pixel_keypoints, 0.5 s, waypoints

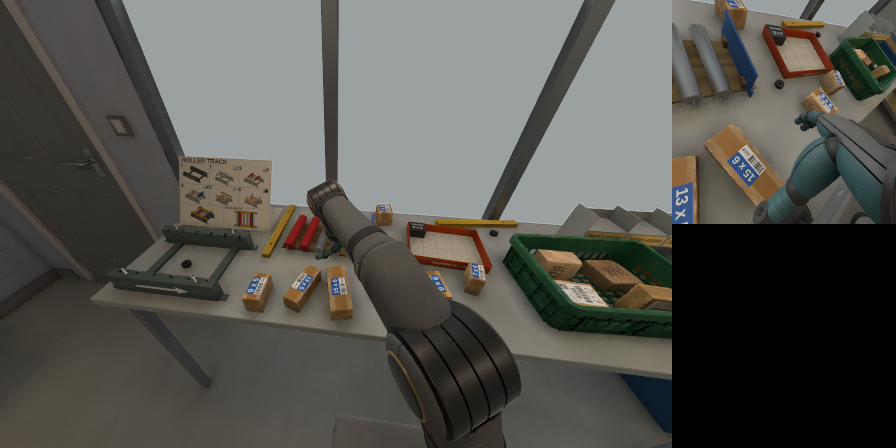R 17 98 595, -32 76 57, 92 11 37, 81, tips 12 -31 89, 18 110 89, 3 111 90. Base. Camera 1444, 0 -80 -60

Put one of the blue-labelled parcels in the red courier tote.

R501514543484567568519562521t500500501i500501499m500500500 B500500500
